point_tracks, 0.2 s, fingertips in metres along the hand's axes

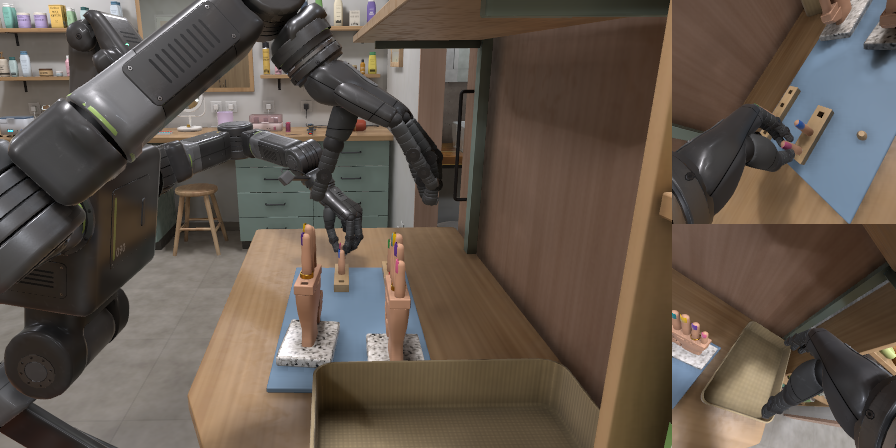R 39 -36 556, 1 96 29, 100 0 -5, 96, tips 15 -12 123, 21 106 124, 4 106 125, -13 107 122, -28 104 102. L 13 53 1172, 1 96 30, -86 -14 50, 9, tips 15 -35 125, 24 -58 126, 7 -58 126, -10 -40 66, -21 -39 59. Camera 475, -1 -95 -30
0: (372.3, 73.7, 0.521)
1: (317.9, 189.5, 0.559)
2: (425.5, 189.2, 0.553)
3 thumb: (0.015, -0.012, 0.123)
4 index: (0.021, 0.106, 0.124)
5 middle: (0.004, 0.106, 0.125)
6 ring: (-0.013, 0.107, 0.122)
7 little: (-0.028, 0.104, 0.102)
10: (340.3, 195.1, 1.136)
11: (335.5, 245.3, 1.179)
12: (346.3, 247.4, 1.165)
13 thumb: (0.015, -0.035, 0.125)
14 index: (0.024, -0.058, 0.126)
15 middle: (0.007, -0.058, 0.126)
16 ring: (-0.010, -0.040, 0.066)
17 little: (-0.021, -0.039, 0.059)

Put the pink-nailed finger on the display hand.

0: (372.4, 73.8, 0.521)
1: (317.9, 189.6, 0.558)
2: (425.6, 189.3, 0.553)
10: (340.3, 195.3, 1.136)
11: (337.1, 245.7, 1.177)
12: (344.6, 247.2, 1.167)
13 thumb: (0.016, -0.045, 0.122)
14 index: (0.023, -0.057, 0.125)
15 middle: (0.006, -0.054, 0.124)
16 ring: (-0.010, -0.040, 0.063)
17 little: (-0.021, -0.039, 0.057)
